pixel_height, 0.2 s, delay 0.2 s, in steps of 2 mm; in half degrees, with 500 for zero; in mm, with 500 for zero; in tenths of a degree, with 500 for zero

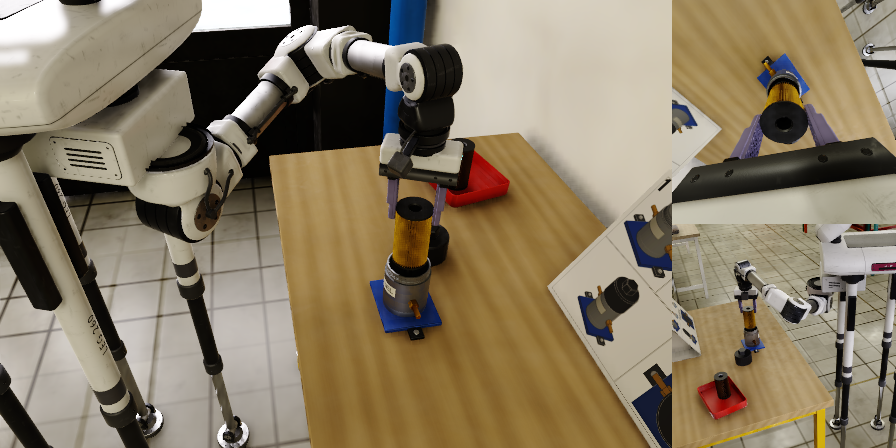R 120 490 635, 0 100 -1, -97 0 26, 56. Base. Camera 1535, 0 63 78, 100 0 0

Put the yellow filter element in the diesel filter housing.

R412230504500500500488 B500500500
